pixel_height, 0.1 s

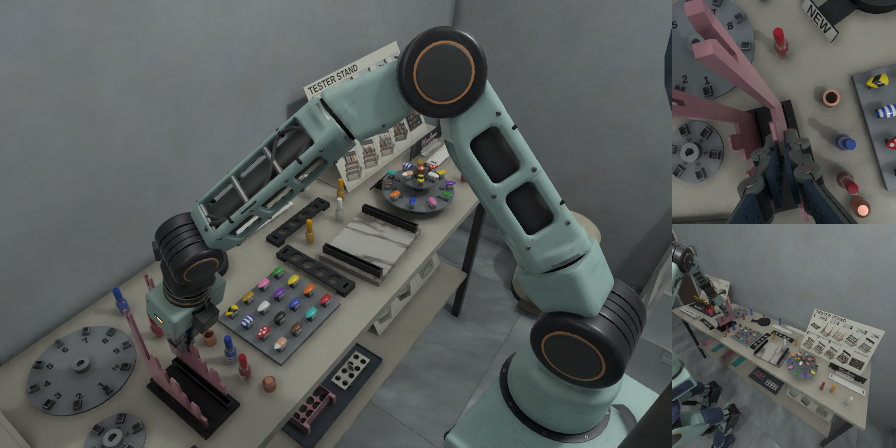R -255 668 486, -27 94 20, 60 0 80, 4. Base. Camera 796, 0 65 76, 100 0 0

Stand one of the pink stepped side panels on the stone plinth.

R184333136500500500496
